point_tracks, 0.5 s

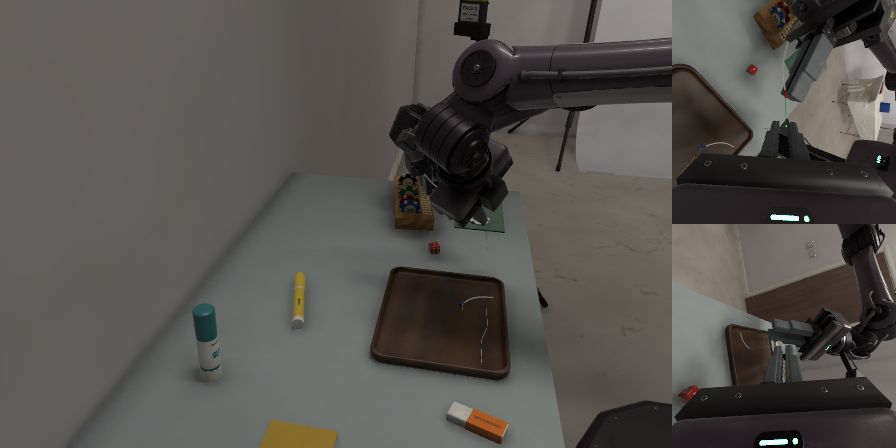R 183 -54 850, 22 58 -79, -16 -77 -61, 4. L 216 -21 816, 40 38 84, 61 -79 7, 13. Camera 462, 0 -90 -44
0: (427.7, 149.9, 0.944)
1: (455.9, 193.8, 0.857)
2: (455.5, 180.9, 0.843)
10: (466.6, 171.3, 0.716)
11: (489.8, 200.1, 0.817)
12: (476.4, 217.7, 0.815)

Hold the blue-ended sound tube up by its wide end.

0: (427.8, 149.9, 0.944)
1: (455.9, 194.1, 0.858)
2: (455.5, 180.5, 0.842)
10: (466.9, 171.3, 0.716)
11: (489.4, 200.9, 0.817)
12: (477.3, 216.9, 0.815)
